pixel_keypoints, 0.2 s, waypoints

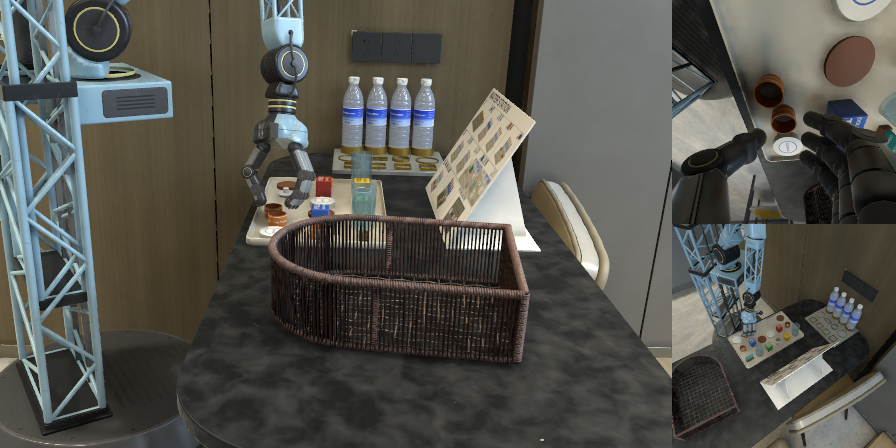R -125 -57 1535, -6 100 4, 98 6 -17, 46, tips 0 -36 176, 30 33 178, 0 33 178, -30 34 178. Base. Camera 523, 2 -94 -33

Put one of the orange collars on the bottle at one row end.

R444376500428458500455461500t500500500i500500500m500500500r500500500 B500500500
